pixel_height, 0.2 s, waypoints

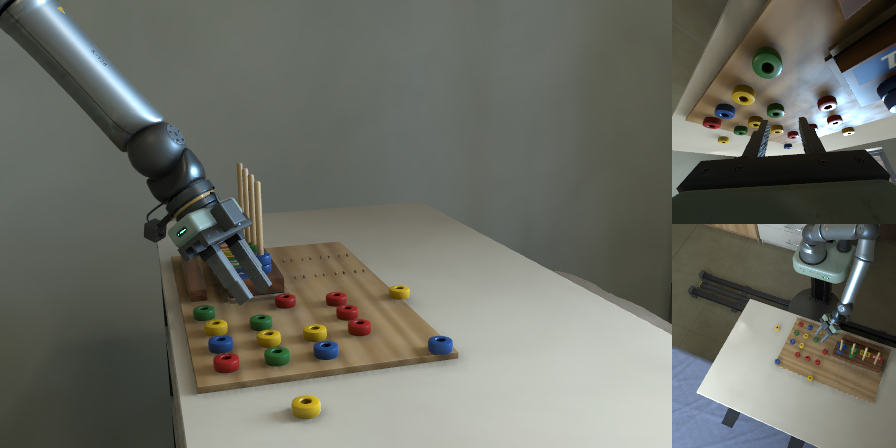R -117 313 921, 55 80 -23, 39 -1 92, 42. Base. Camera 371, 0 24 97, 100 2 0

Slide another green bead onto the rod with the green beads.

R258299047499512500500 B500500500
